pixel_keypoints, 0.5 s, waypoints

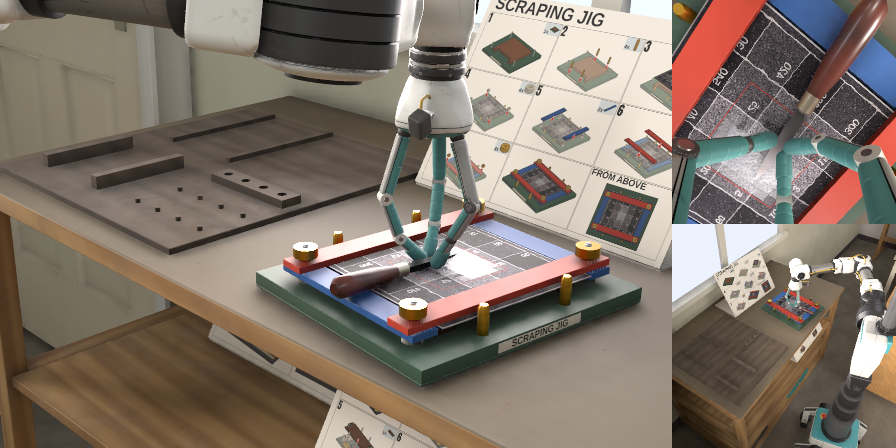R 101 35 1189, -2 94 34, -70 -26 67, 5, tips 0 -13 199, 2 5 198, -7 4 198. Base. Camera 508, 0 -93 -36

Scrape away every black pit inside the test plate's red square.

R573385520576541522560536516t500507498i495494498m505497499 B500500500
